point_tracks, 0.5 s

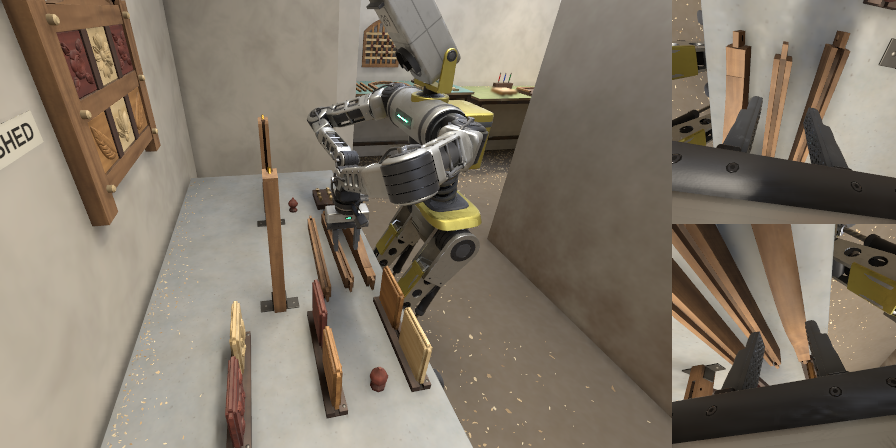R 53 2 1135, 7 99 9, 98 -9 19, 44. L 27 60 973, -1 84 55, -99 8 -14, 44. Base. Camera 695, 3 -85 -53
0: (348.6, 187.0, 1.124)
1: (341.5, 224.5, 1.128)
2: (360.4, 222.8, 1.141)
10: (346.0, 207.8, 0.907)
11: (333.4, 245.4, 0.969)
12: (355.9, 243.5, 0.978)
base: (0.000, 0.000, 0.000)

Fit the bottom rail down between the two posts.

0: (332.1, 185.9, 1.123)
1: (322.8, 220.3, 1.168)
2: (341.2, 218.8, 1.180)
10: (341.7, 212.0, 1.010)
11: (329.9, 246.4, 1.068)
12: (350.1, 244.4, 1.080)
